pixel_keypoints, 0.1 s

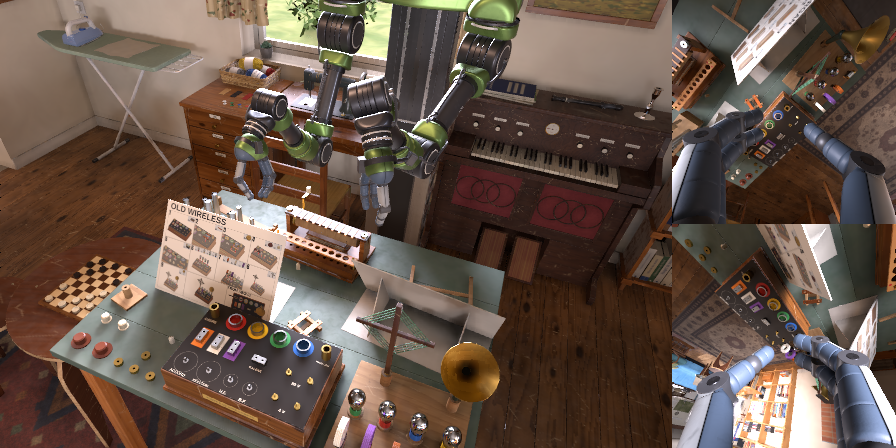R -210 -82 1187, 8 98 20, 75 -20 63, 21, tips 0 -20 146, 12 19 147, -12 19 147. L 84 -29 969, 0 80 60, 23 59 -78, 44, tips 0 31 145, 12 -31 147, -12 -30 147. Base. Camera 1133, 3 -77 -64

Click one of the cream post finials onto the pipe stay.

R413388496413458499424454494t500500500i500500500m500499500 L539412494541496498533473492t500500500i500501499m500500500 B536476556
